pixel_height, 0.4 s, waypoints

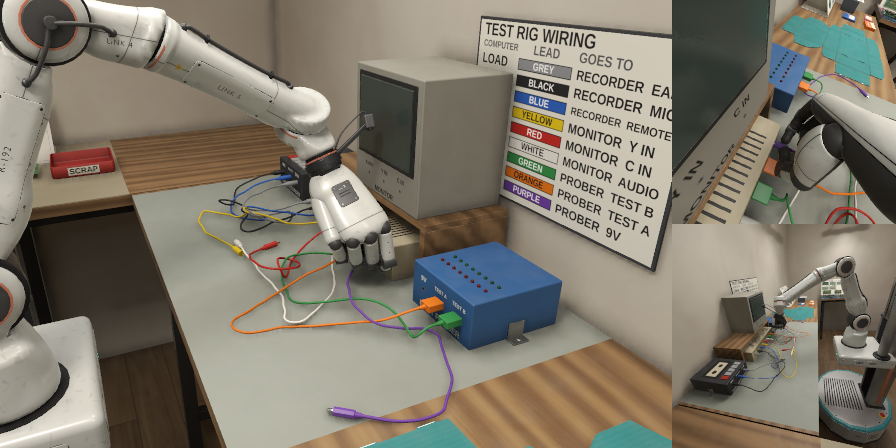R 69 485 935, 20 93 32, 42 21 -88, 0, tips 22 52 154, 26 81 157, 9 64 89, -14 61 80, -31 59 72. Base. Camera 519, 0 40 92, 100 0 0

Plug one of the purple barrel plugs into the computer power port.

R366264030486502492505t499496500i500502500m500500502r500500501l500500501 B500500500
